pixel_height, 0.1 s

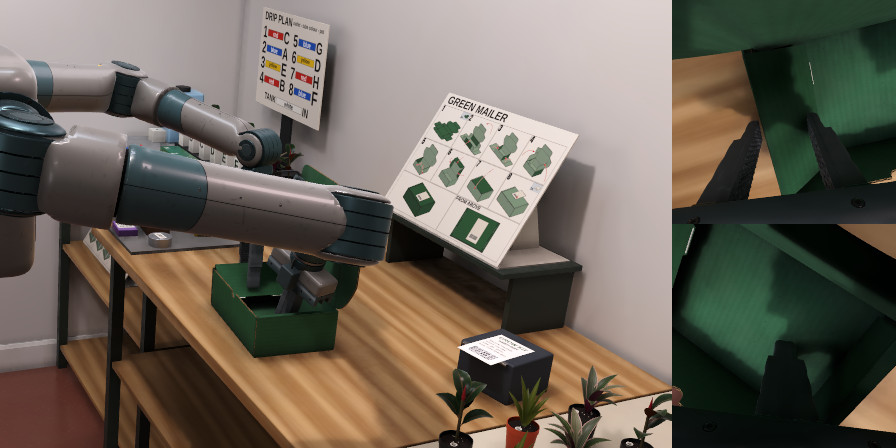R -30 706 1578, -23 95 21, 70 31 -64, 0. L -101 659 1733, 2 100 -3, 35 -3 -94, 50. Base. Camera 721, 3 29 96, 99 -11 0

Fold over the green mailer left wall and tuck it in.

R276341000499500500501 L250275059513520503503 B500500500
